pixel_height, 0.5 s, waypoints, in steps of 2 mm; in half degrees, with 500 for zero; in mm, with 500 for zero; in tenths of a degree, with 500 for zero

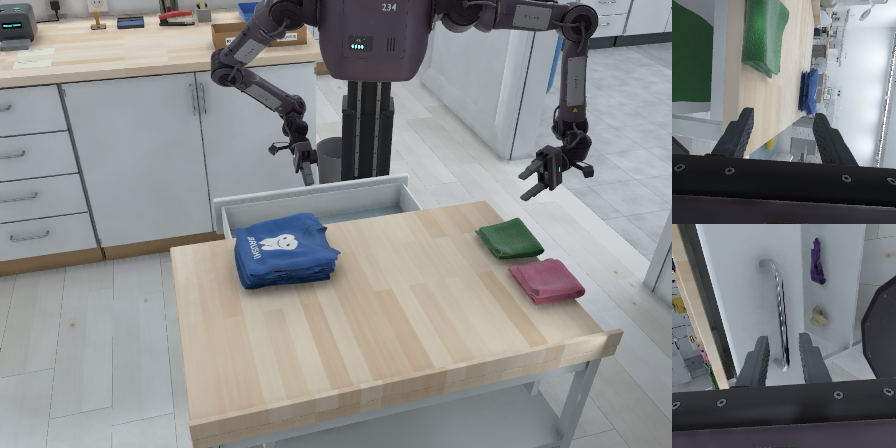R -67 988 1661, 25 50 -83, -14 86 48, 30. L 509 833 1401, -77 26 -58, -27 -96 -8, 60. Base. Camera 1713, 1 56 83, 100 -2 0

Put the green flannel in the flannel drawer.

R309183363500500500500 L546212421498500506500 B500500500
